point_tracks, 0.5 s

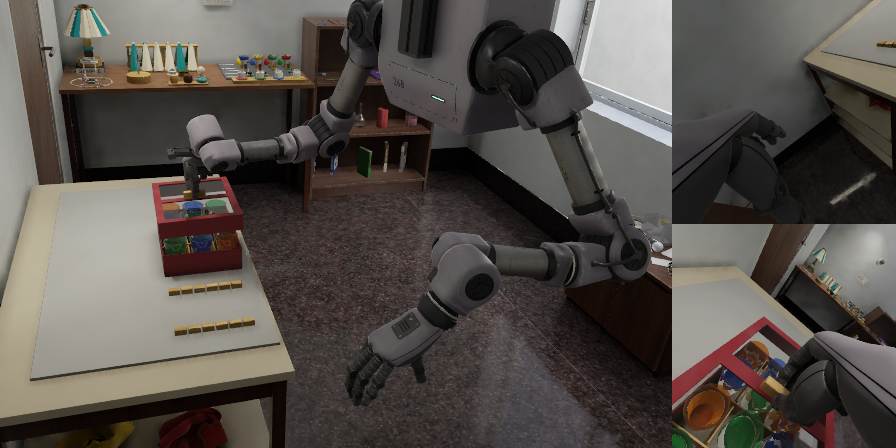R -370 -82 1640, -6 89 46, -38 -44 81, 6, tips 15 36 124, 21 57 126, 5 56 125, -12 43 56, -28 40 51. L 81 250 1001, -6 89 45, 96 -7 27, 96, tips 15 12 123, 26 -105 124, 5 -106 125, -16 -106 122, -40 -102 103. Base. Camera 862, 6 -89 -45
0: (190.8, 148.0, 1.585)
1: (193.9, 193.4, 1.630)
2: (192.0, 189.4, 1.650)
3: (0.015, 0.036, 0.124)
4: (0.021, 0.057, 0.126)
5: (0.005, 0.056, 0.125)
6: (-0.012, 0.043, 0.056)
7: (-0.028, 0.040, 0.051)
10: (393.8, 318.2, 0.947)
11: (419.6, 375.4, 1.017)
12: (351.2, 385.3, 0.986)
13: (0.015, 0.012, 0.123)
14: (0.026, -0.105, 0.124)
15: (0.005, -0.106, 0.125)
16: (-0.016, -0.106, 0.122)
17: (-0.040, -0.102, 0.103)
base: (0.000, 0.000, 0.000)

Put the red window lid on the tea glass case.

0: (193.4, 153.9, 1.588)
1: (194.9, 198.1, 1.638)
2: (193.4, 194.7, 1.654)
3: (0.021, 0.070, 0.106)
4: (0.019, 0.037, 0.116)
5: (0.005, 0.038, 0.115)
7: (-0.027, 0.040, 0.051)
10: (393.8, 318.3, 0.948)
11: (419.6, 375.5, 1.017)
12: (351.2, 385.4, 0.986)
